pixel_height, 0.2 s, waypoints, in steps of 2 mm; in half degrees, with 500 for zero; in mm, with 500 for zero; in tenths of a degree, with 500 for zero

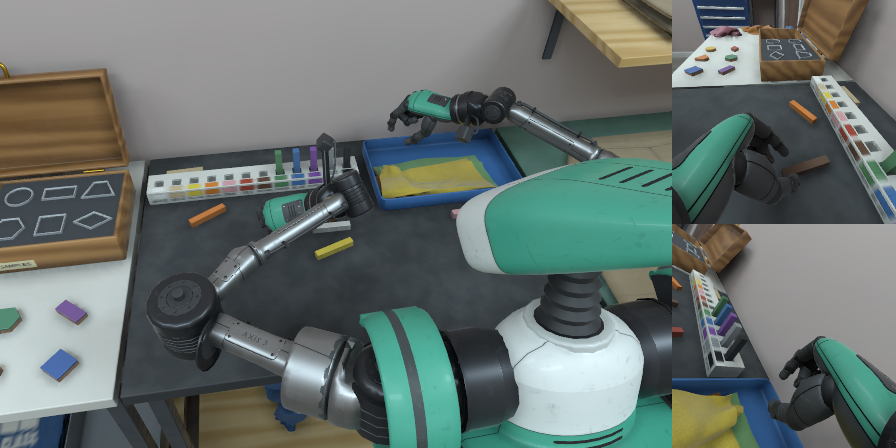R 145 689 949, -41 88 24, -77 -48 43, 17, tips 15 24 124, 15 69 126, 6 43 74, -10 40 66, -21 39 59. L -111 746 751, -21 79 58, 95 2 32, 14, tips 15 -26 124, 15 -67 126, 7 -43 74, -10 -41 66, -22 -39 59. Base. Camera 1593, 1 72 70, 100 -1 0

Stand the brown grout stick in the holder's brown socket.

R400132452t501501499i500500500m500500500r501500500l500500500 L276215423501497498499t500499500i500500500m500500500r500500500l500500500 B500500500
